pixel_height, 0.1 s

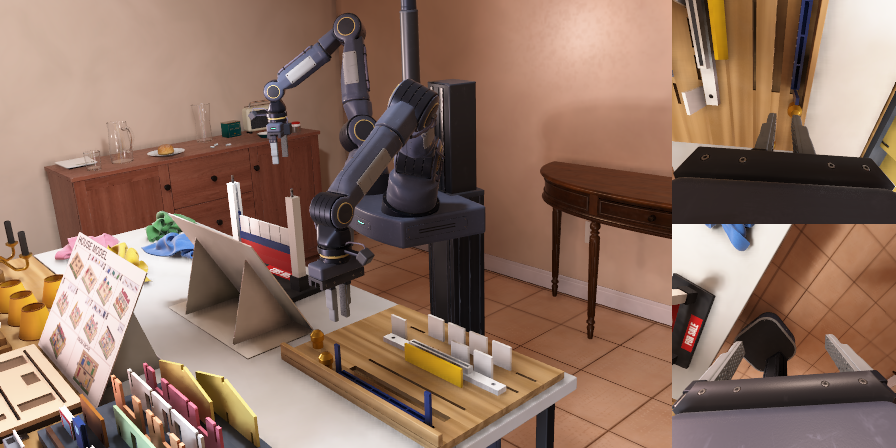R -219 440 2258, 0 100 0, 19 0 98, 110. L -33 588 1288, 0 100 0, -78 0 -63, 20. Base. Camera 737, -2 29 96, 100 7 0

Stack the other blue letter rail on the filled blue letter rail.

R280156298 L352325138499501500500 B500500500
